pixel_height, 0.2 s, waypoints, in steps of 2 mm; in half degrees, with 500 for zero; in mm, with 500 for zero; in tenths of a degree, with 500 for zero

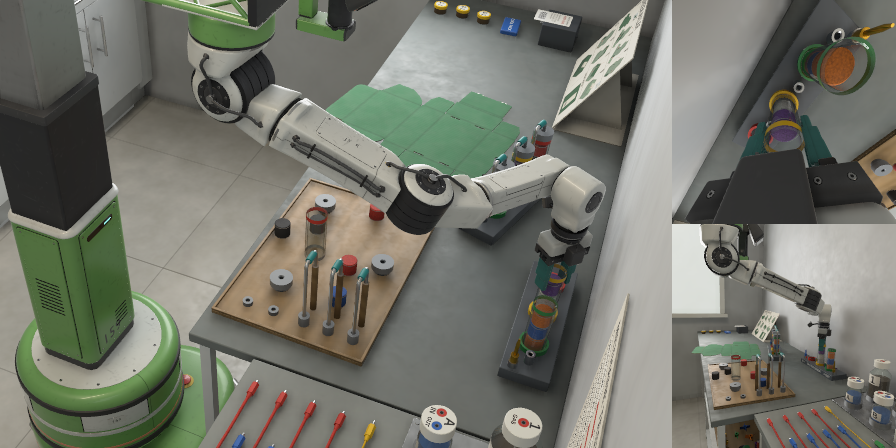R 506 1187 1242, 0 100 0, -91 0 -40, 46. Base. Camera 2121, 4 65 76, 100 -6 0

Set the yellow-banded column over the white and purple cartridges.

R552278467500501500495 B500500500
